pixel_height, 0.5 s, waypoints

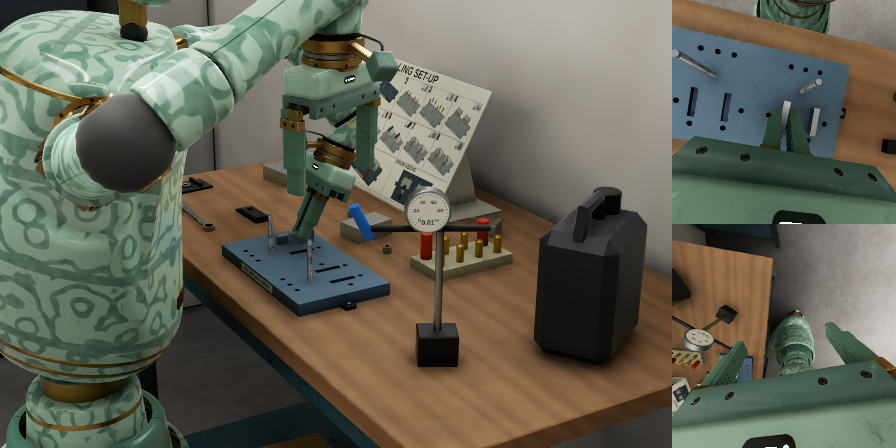R -6 383 1182, -1 100 1, -63 0 -78, 110. L -59 659 1713, -39 90 -21, -46 1 89, 9. Base. Camera 716, 0 35 94, 100 1 0

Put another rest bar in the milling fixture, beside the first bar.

R331169333 L301235048500496500491 B500500500
